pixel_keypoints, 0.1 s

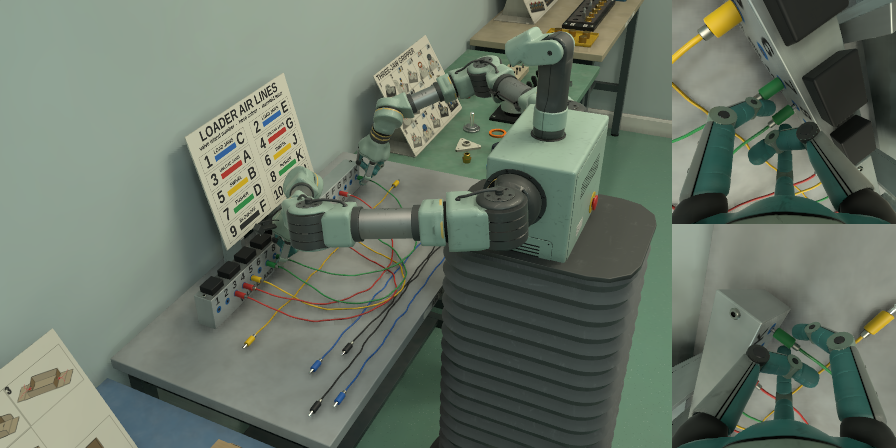R 79 -141 2268, -29 69 66, 82 53 -20, 28, tips 0 28 103, 17 10 147, -17 10 147. L -140 78 1943, -27 71 66, -83 -51 21, 31, tips 0 -29 102, 18 -9 144, -20 -10 146. Base. Camera 1160, -5 -84 -54

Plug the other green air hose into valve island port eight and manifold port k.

R538382500518420500533435500t500500499i500500500m500500500 L455496500437539500451552501t500501499i490503501m502501500 B500500500
